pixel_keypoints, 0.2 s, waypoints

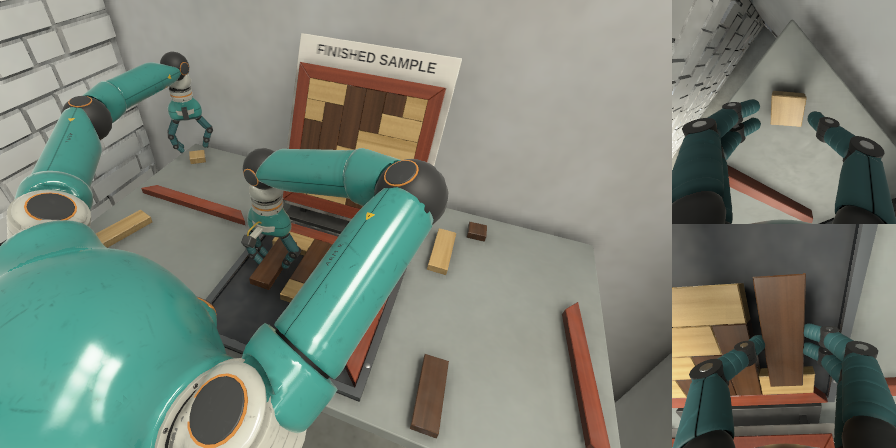R -135 75 857, -3 74 67, -93 -27 25, 39, tips 0 -29 145, 12 28 147, -12 28 146. L -435 -242 1202, -3 75 66, 95 -19 26, 53, tips 0 36 145, 12 -34 147, -12 -34 147. Base. Camera 680, 3 -75 -66

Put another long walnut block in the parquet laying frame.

R433497513447561515429552510t500515496i500489497m500489497 L352332509372384508348389509t500500500i500500500m500500500 B500500500
